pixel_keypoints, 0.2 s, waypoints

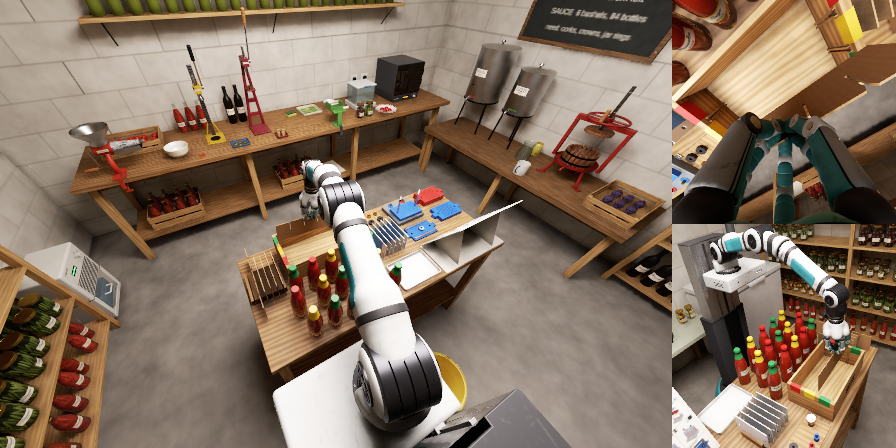R -112 -36 1117, -7 70 71, -45 -66 60, 10, tips 0 -10 144, 11 -3 147, 8 12 147, -7 12 147, -11 -3 147. Base. Camera 1010, 0 -70 -72

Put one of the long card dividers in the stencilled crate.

R476459509476491511474488504t500501499i496504497m498495497r502494497l504504498 B500500500
